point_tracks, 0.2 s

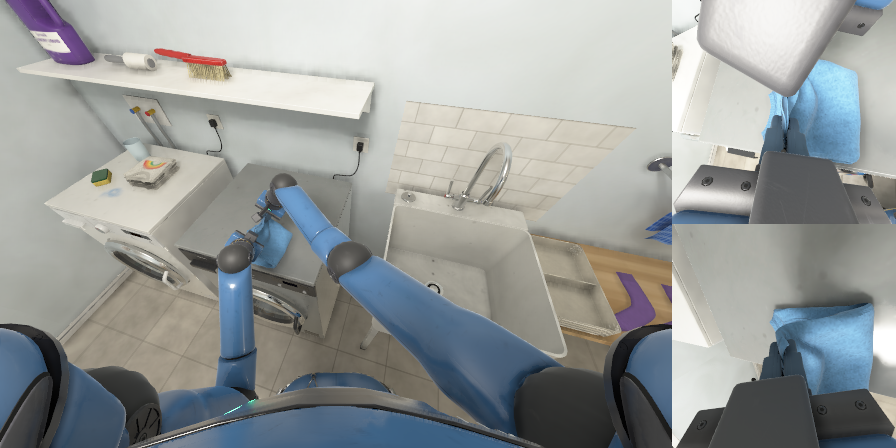R -262 -26 830, -49 38 78, 81 53 25, 7. L -290 51 761, -20 -15 97, 81 54 25, 8. Base. Camera 747, 0 -63 -77
0: (273.2, 201.2, 0.735)
1: (261.0, 213.9, 0.826)
2: (267.5, 217.8, 0.833)
10: (242.5, 247.2, 0.645)
11: (253.3, 240.2, 0.765)
12: (245.9, 235.9, 0.758)
base: (0.000, 0.000, 0.000)

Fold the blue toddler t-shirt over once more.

0: (274.8, 201.4, 0.734)
1: (262.8, 214.4, 0.825)
2: (268.6, 217.9, 0.831)
10: (244.3, 247.7, 0.644)
11: (254.9, 240.5, 0.763)
12: (247.4, 236.2, 0.756)
base: (0.002, 0.006, -0.002)
